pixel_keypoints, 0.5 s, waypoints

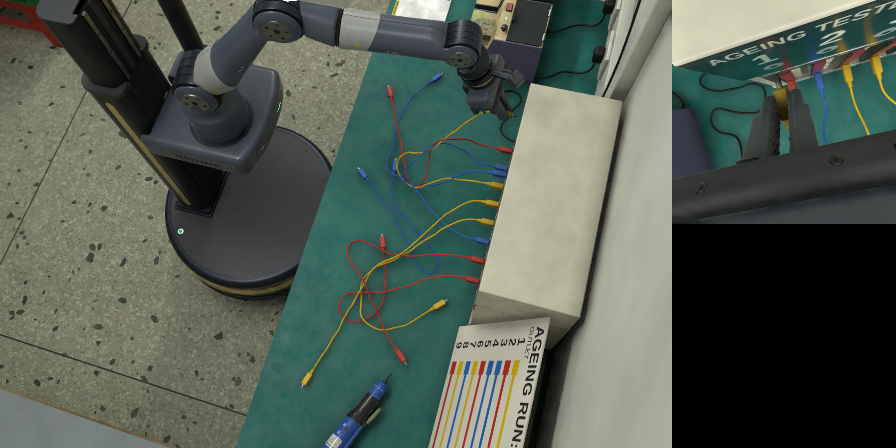R 350 -235 1415, 53 44 73, -30 90 -32, 11. Base. Camera 2248, -11 -36 -92

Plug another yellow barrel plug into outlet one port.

R651282499673328498671339500 B500500500
